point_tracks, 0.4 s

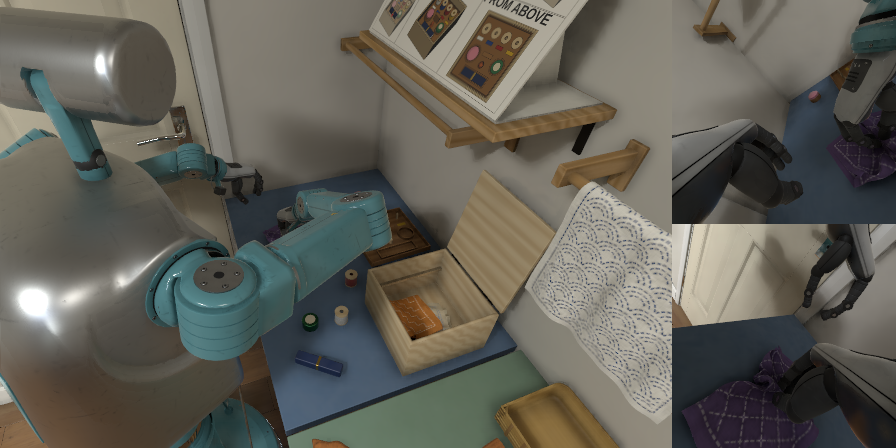R -130 45 1138, -1 74 67, -60 -54 59, 0, tips 16 43 121, 19 59 124, 4 58 124. L -242 -81 1140, 11 65 75, -66 62 -43, 28, tips 15 -25 124, 21 -68 125, 4 -68 125. Base. Camera 807, 2 -75 -67
0: (286.4, 206.1, 1.058)
1: (291.1, 240.7, 1.132)
2: (287.3, 236.7, 1.144)
3: (0.016, 0.043, 0.121)
4: (0.019, 0.059, 0.124)
5: (0.004, 0.058, 0.124)
10: (237.8, 162.5, 1.049)
11: (243.8, 199.5, 1.129)
12: (256.4, 189.7, 1.150)
13: (0.015, -0.025, 0.124)
14: (0.021, -0.068, 0.125)
15: (0.004, -0.068, 0.125)
base: (0.000, 0.000, 0.000)

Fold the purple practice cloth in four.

0: (286.6, 206.0, 1.057)
1: (291.3, 240.8, 1.131)
2: (287.6, 236.8, 1.143)
3: (0.020, 0.070, 0.106)
4: (0.019, 0.038, 0.115)
5: (0.005, 0.048, 0.119)
10: (237.9, 162.5, 1.050)
11: (243.9, 199.5, 1.130)
12: (256.4, 189.8, 1.150)
